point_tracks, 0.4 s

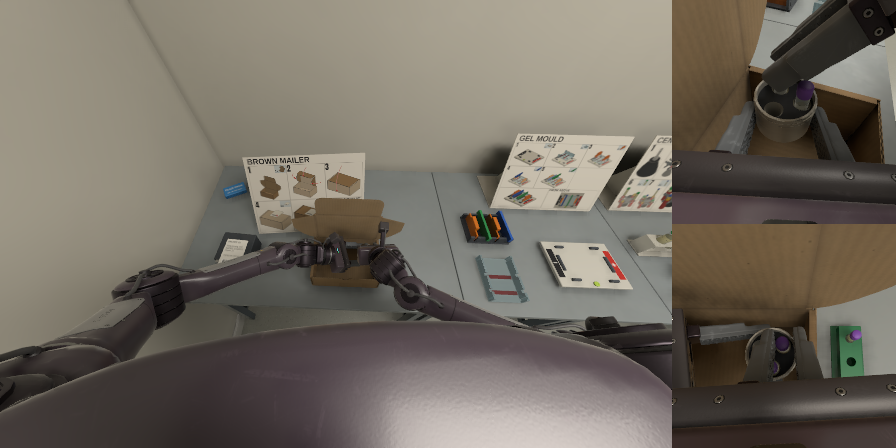R 114 74 736, -3 -14 99, 100 -4 3, 17. L 90 103 765, 89 6 46, 21 83 -52, 52. Base. Camera 791, 0 -53 -85
0: (378.0, 255.8, 0.617)
1: (364.2, 245.7, 0.735)
2: (375.5, 245.2, 0.736)
10: (329.7, 253.1, 0.710)
11: (364.2, 262.7, 0.747)
12: (358.4, 243.9, 0.784)
base: (0.000, 0.000, 0.000)

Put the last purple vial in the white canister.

0: (397.3, 250.1, 0.579)
1: (377.4, 240.9, 0.696)
2: (390.8, 239.7, 0.699)
10: (329.6, 253.1, 0.710)
11: (363.7, 261.4, 0.749)
12: (358.7, 245.1, 0.781)
